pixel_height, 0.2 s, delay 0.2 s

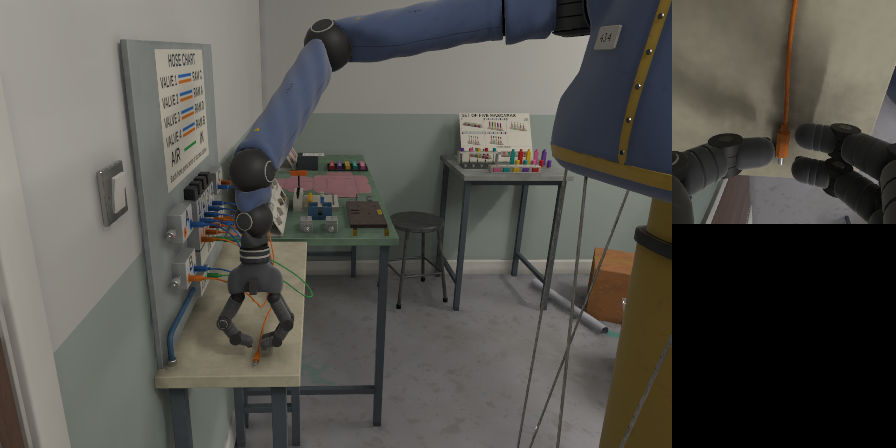R -156 578 930, 1 99 -17, 100 -1 5, 14, tips 0 -19 158, 15 18 160, -15 17 160. Base. Camera 606, 0 32 95, 100 -1 0

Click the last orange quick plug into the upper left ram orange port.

R256349018500503500499t500500500i500501500m500500500 B500500500
